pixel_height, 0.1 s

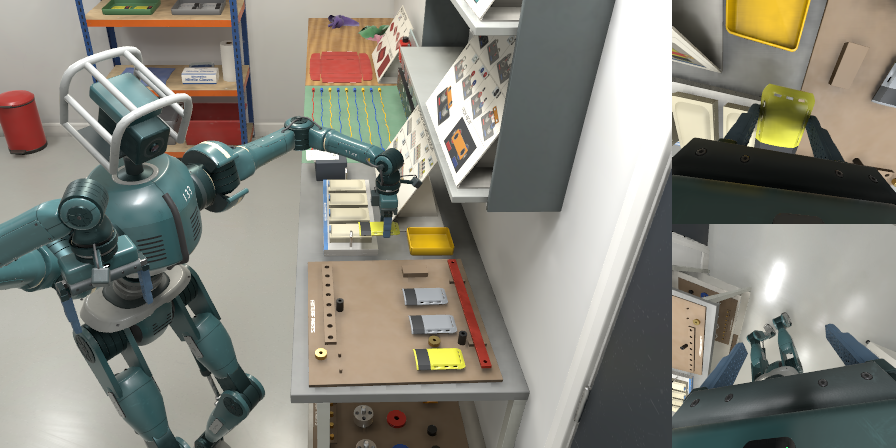R -366 692 760, 1 100 0, -80 1 -60, 110. L 151 985 1443, 0 100 0, 4 0 -100, 65. Base. Camera 1094, 1 56 83, 100 -1 0

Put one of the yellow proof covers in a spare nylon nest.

R112309402500500500500 L370217114500501501490 B500500500
